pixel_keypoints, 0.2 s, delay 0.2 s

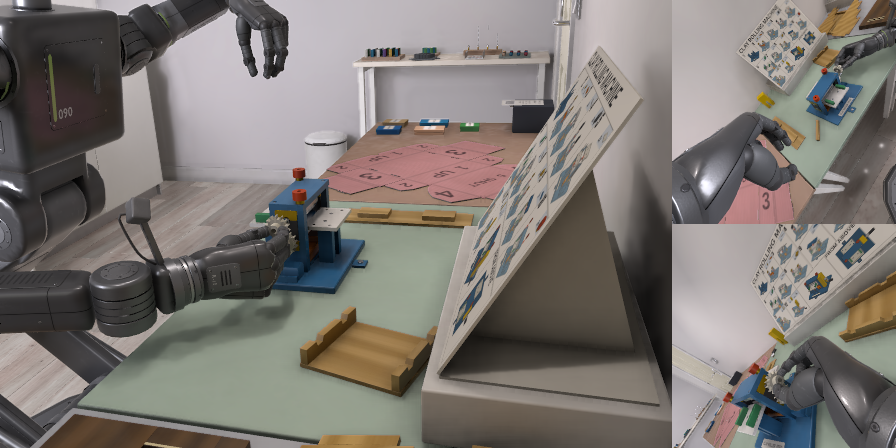R -86 13 874, 32 -34 88, 94 7 -32, 3, tips 15 33 124, 17 58 125, 6 44 67, -9 40 60, -20 38 55. L -136 -282 1161, 5 94 35, -75 -19 63, 29, tips 15 -25 124, 23 -69 126, 6 -69 125, -10 -40 66, -21 -39 59. Base. Camera 402, -5 -94 -34

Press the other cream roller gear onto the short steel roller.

R400564503433513502445511503t502515495i502485495m500500500r500500500l501500500 L419165500417268498434270501t500500500m500500501r500500500l501500499 B500500500
